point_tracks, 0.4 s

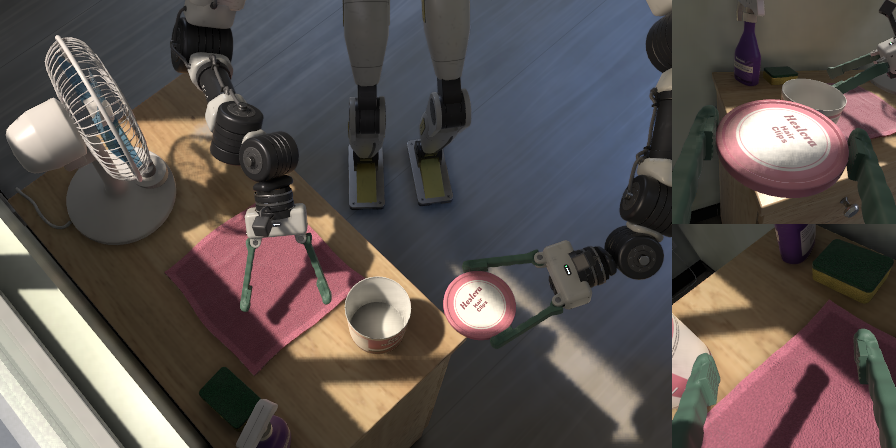R -85 129 1387, 10 96 25, -100 9 2, 124. L 238 128 1309, -94 33 9, -27 -86 43, 117. Camera 1379, -3 -43 -90
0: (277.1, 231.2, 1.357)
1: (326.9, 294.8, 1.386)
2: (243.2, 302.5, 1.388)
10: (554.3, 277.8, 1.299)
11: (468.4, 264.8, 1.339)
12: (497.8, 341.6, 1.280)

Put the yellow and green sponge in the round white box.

0: (272.9, 245.3, 1.326)
1: (298.3, 315.2, 1.365)
2: (239.0, 304.5, 1.380)
10: (554.3, 277.8, 1.299)
11: (469.3, 267.0, 1.337)
12: (496.8, 338.9, 1.282)
